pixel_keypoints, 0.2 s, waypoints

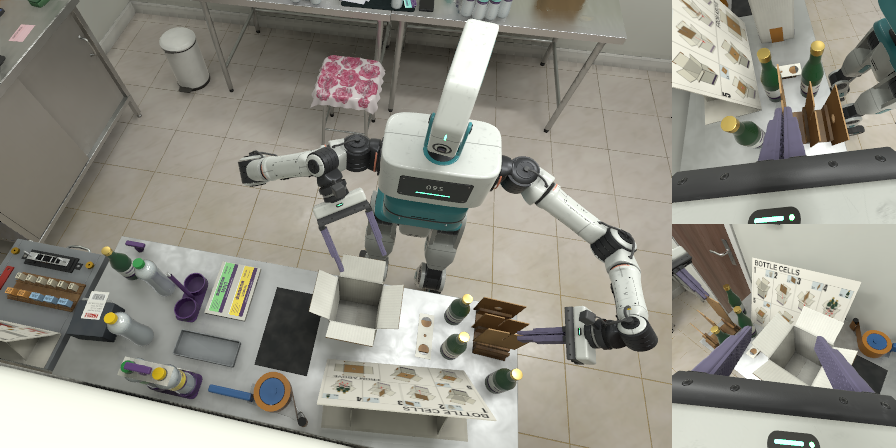R 64 86 1016, 37 90 22, -93 37 6, 101. L 502 302 1082, -61 24 75, 22 -87 45, 2. Base. Camera 1315, -2 -48 -88

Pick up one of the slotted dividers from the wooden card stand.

R507486504549535487508563503 L738648467688649463689657467 B500500500
